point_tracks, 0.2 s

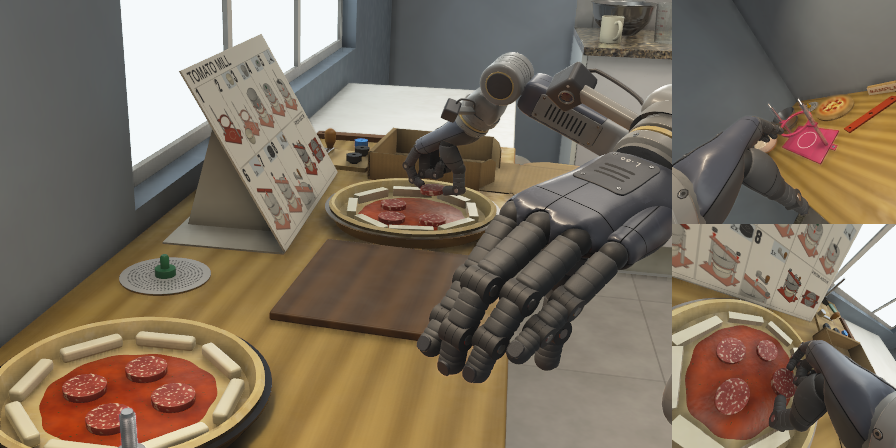R 164 -50 1370, -1 94 34, -72 -25 65, 24, tips 16 19 106, 16 74 107, 6 44 70, -9 40 63, -21 40 56. L 98 74 487, -38 91 15, 68 17 71, 96, tips 15 12 123, 21 -106 124, 4 -106 125, -13 -107 122, -28 -104 102. Base. Camera 1322, 2 -94 -35
0: (436.7, 122.9, 1.329)
1: (443.3, 195.9, 1.356)
2: (422.2, 190.0, 1.385)
3: (0.016, 0.019, 0.106)
4: (0.016, 0.074, 0.107)
5: (0.006, 0.044, 0.070)
6: (-0.009, 0.040, 0.063)
7: (-0.021, 0.040, 0.056)
10: (585.6, 160.5, 0.469)
11: (547.6, 351.5, 0.528)
12: (442.4, 340.0, 0.445)
13: (0.015, 0.012, 0.123)
14: (0.021, -0.106, 0.124)
15: (0.004, -0.106, 0.125)
16: (-0.013, -0.107, 0.122)
17: (-0.028, -0.104, 0.102)
base: (0.000, 0.000, 0.000)

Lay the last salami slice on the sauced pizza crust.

0: (437.1, 123.9, 1.329)
1: (443.2, 196.8, 1.357)
2: (422.8, 191.0, 1.384)
3: (0.016, 0.021, 0.106)
4: (0.016, 0.073, 0.107)
5: (0.006, 0.044, 0.071)
6: (-0.010, 0.040, 0.063)
10: (585.7, 160.7, 0.469)
11: (547.7, 351.6, 0.528)
12: (442.5, 340.2, 0.445)
